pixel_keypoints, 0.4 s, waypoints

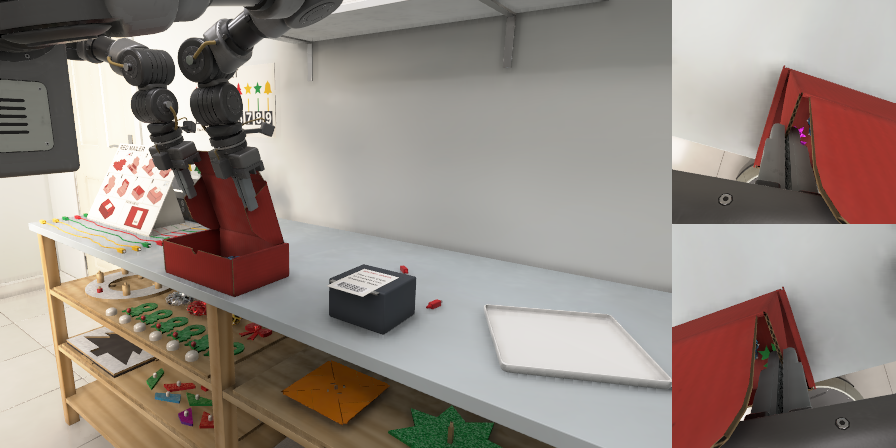R -178 -42 921, 21 86 47, 73 19 -66, 2. L -347 -75 1050, 20 86 48, 84 10 -54, 2. Base. Camera 1149, 1 -97 -22

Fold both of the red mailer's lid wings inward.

R378418464405486482410488487 L315407474347469492343468489
